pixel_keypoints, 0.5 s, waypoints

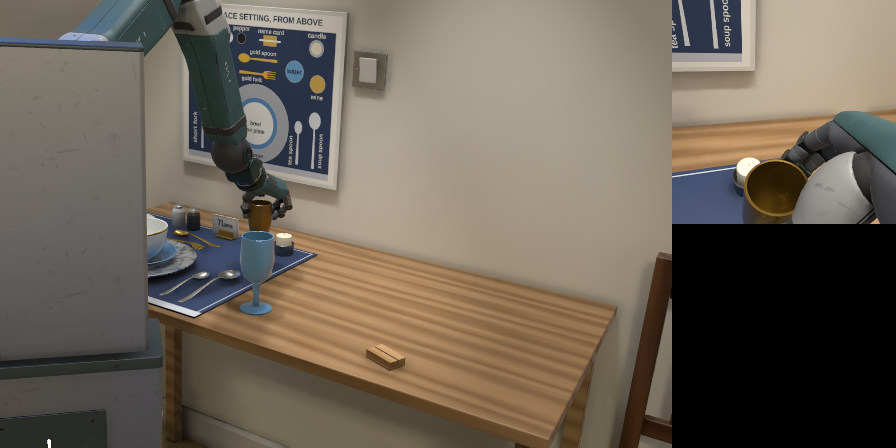R -163 -26 1590, -30 62 72, 90 -7 43, 45, tips 15 15 124, 21 74 125, 4 75 125. Base. Camera 583, 6 -95 -29

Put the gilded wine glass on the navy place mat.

R441431505417486507438483503t501516498i499490498m500494498 B500500500
